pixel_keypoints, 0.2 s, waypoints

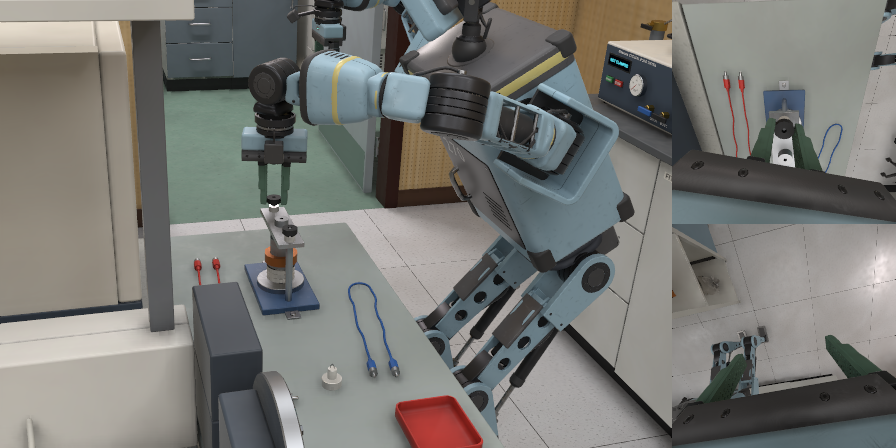R -26 -382 2037, -4 91 41, -30 -41 86, 110. L -110 -49 1447, -5 91 41, 100 3 4, 25. Base. Camera 716, 4 -91 -42

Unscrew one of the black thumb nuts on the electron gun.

R490198500 L438361501447454507428459496 B500500500
